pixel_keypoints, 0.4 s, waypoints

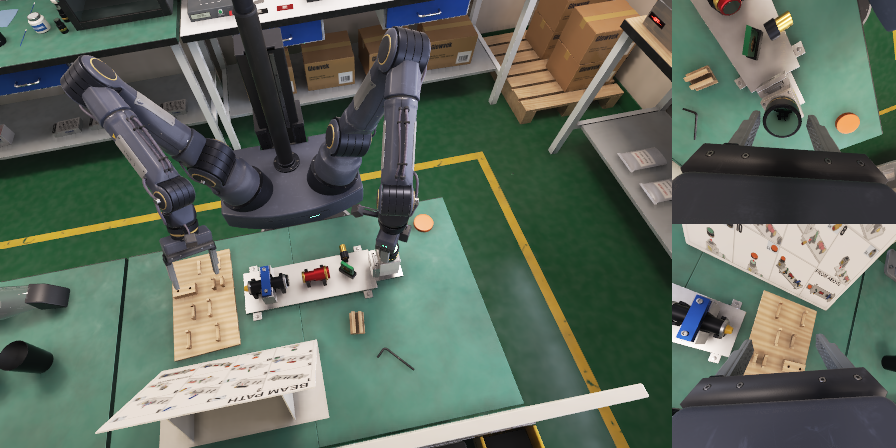R -353 132 958, 5 89 46, -80 31 -51, 90. L 142 59 1009, 6 50 87, 37 -82 44, 67. Base. Camera 1049, -6 -49 -87

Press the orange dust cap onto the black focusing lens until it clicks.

R349514499 L565471499561490502559535485 B500500500
